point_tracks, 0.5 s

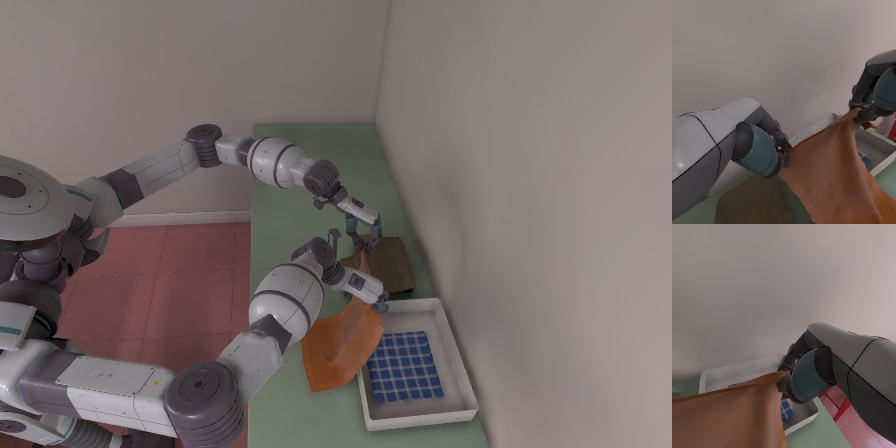R 104 213 1234, 24 50 83, 84 31 -44, 0, tips 22 52 151, 29 72 154, 6 69 153. L 85 69 1353, 6 87 48, -99 1 12, 0, tips 22 -53 151, 30 -72 155, 6 -69 154. Base. Camera 1371, 6 -72 -69
0: (364.1, 282.5, 1.134)
1: (369.0, 297.8, 1.238)
2: (375.3, 300.6, 1.229)
3: (0.022, 0.052, 0.151)
4: (0.029, 0.072, 0.154)
5: (0.006, 0.069, 0.153)
10: (361.3, 210.9, 1.295)
11: (359.4, 245.5, 1.354)
12: (366.0, 245.5, 1.352)
13: (0.022, -0.053, 0.151)
14: (0.030, -0.072, 0.155)
15: (0.006, -0.069, 0.154)
base: (0.000, 0.000, 0.000)

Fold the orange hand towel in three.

0: (346.2, 290.8, 1.137)
1: (351.8, 305.4, 1.242)
2: (358.3, 308.0, 1.234)
3: (0.024, 0.069, 0.144)
4: (0.029, 0.057, 0.149)
5: (0.006, 0.064, 0.151)
10: (344.8, 218.4, 1.298)
11: (343.5, 252.5, 1.357)
12: (350.0, 252.5, 1.355)
13: (0.024, -0.070, 0.144)
14: (0.029, -0.055, 0.148)
15: (0.006, -0.062, 0.150)
